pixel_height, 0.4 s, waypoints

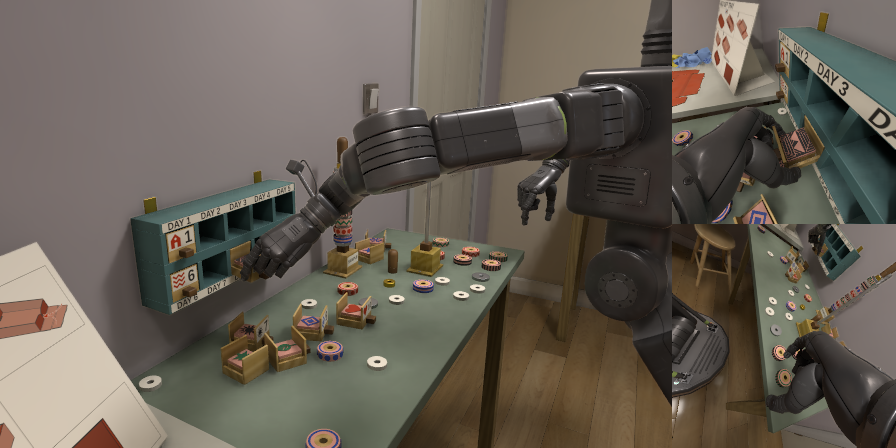R 529 366 1250, 1 100 0, -91 1 -42, 45, tips 15 6 124, 15 88 125, 6 44 74, -10 40 66, -21 39 59. L -152 352 869, -51 80 31, 52 0 85, 35, tips 16 -12 125, 15 -79 125, 7 -45 63, -10 -43 56, -22 -41 51. Base. Camera 499, 0 29 96, 100 1 0

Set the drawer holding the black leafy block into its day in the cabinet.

R536217133500500500501t500500500i500500500m500500500r500500500l500500500 L252266150498500495485t502475496i502524495m500500500r500501501l500500500 B500500500
